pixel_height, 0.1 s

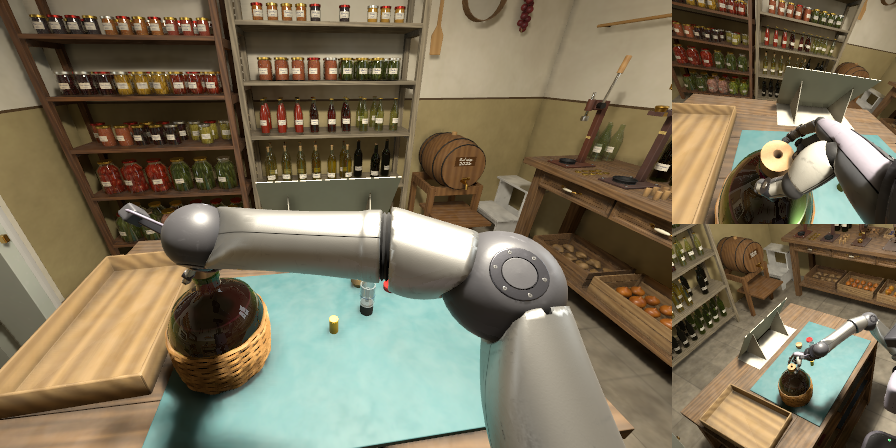R -225 292 385, -58 80 18, 35 4 94, 39, tips 13 4 104, 12 74 106, 5 36 57, -8 34 51. Base. Camera 536, 0 48 88, 100 0 0

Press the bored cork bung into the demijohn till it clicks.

R203265245500500500502t500498500i500501500m500500504r500500503 B500500500
